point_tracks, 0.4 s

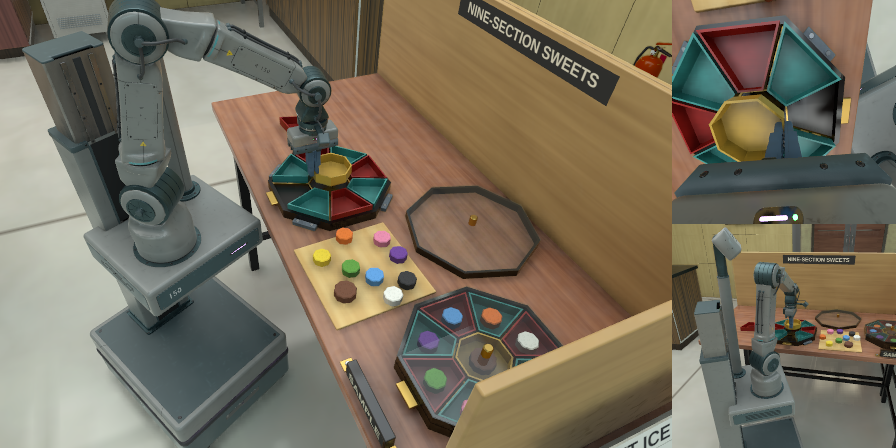R -56 -134 1176, -2 72 69, -92 26 -29, 2. Base. Camera 790, 3 -72 -69
0: (311.7, 127.3, 1.092)
1: (316.4, 168.0, 1.179)
2: (308.2, 169.9, 1.172)
base: (0.000, 0.000, 0.000)

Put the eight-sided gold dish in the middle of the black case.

0: (311.5, 129.6, 1.097)
1: (315.9, 170.0, 1.183)
2: (308.4, 171.8, 1.177)
